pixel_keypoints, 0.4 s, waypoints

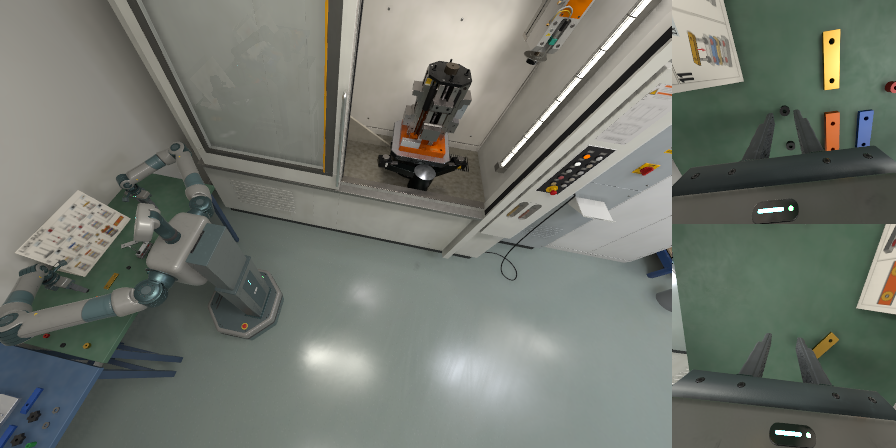R -1231 -110 1615, -6 52 85, -98 -19 6, 46. L -1431 366 1352, -6 53 85, 98 20 -5, 37. Base. Camera 1460, 5 -52 -85

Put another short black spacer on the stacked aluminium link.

R305457500 L232587521 B500500500
